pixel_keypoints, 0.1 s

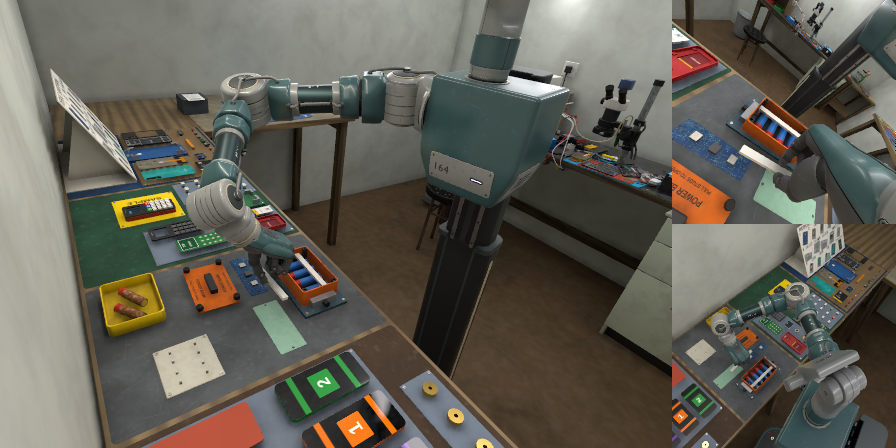R -136 107 805, -11 85 51, 83 -20 52, 0, tips 15 36 124, 16 57 125, 7 45 63, -10 42 56, -22 41 51. Base. Camera 591, 8 -85 -52

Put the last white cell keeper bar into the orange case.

R457488548449562543455560539t501514496i502487496m500500500r500500500l500500500
